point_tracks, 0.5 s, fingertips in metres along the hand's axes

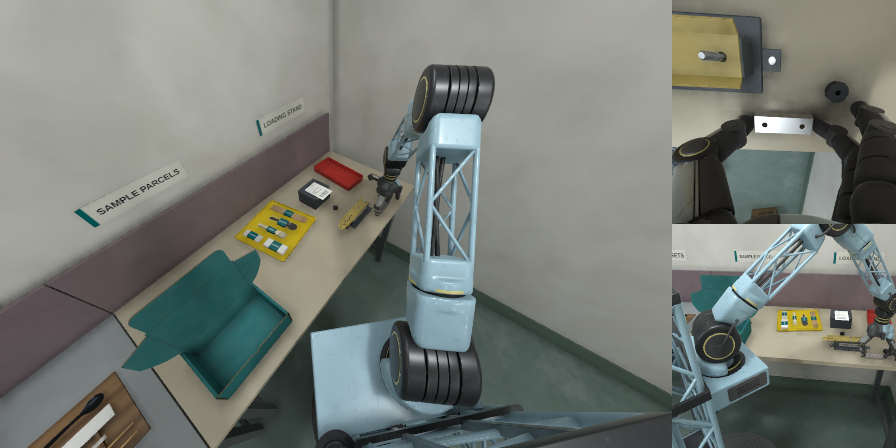R 234 -91 1105, 0 63 78, 59 -63 51, 80, tips 0 -53 176, 30 95 176, 0 50 178, -30 99 175. Camera 818, 0 -64 -77
0: (386.7, 186.1, 1.012)
1: (377.4, 210.6, 1.080)
2: (387.1, 198.9, 1.131)
3 thumb: (0.000, -0.053, 0.176)
4 index: (0.030, 0.095, 0.176)
5 middle: (0.000, 0.050, 0.178)
6 ring: (-0.030, 0.099, 0.175)

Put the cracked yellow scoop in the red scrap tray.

0: (389.4, 174.9, 0.964)
1: (378.1, 202.9, 1.025)
2: (390.6, 188.1, 1.088)
3 thumb: (0.000, -0.064, 0.176)
4 index: (0.030, 0.122, 0.160)
5 middle: (0.000, 0.063, 0.178)
6 ring: (-0.030, 0.123, 0.158)
